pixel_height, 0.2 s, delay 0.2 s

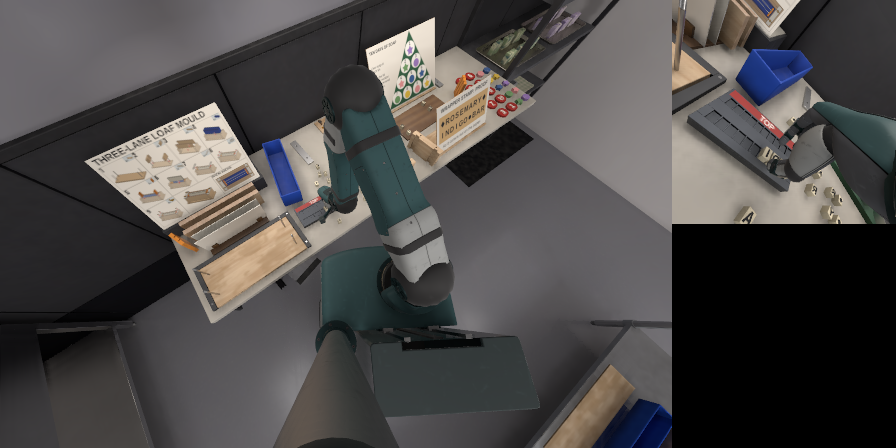R -38 829 423, 2 100 3, -51 -2 86, 15, tips 15 26 124, 15 69 125, 6 44 71. Base. Head -3 68. Camera 893, 0 93 37, 100 0 0

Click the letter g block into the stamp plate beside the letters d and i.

R344195087498524500499t500500500i499500500m501500502
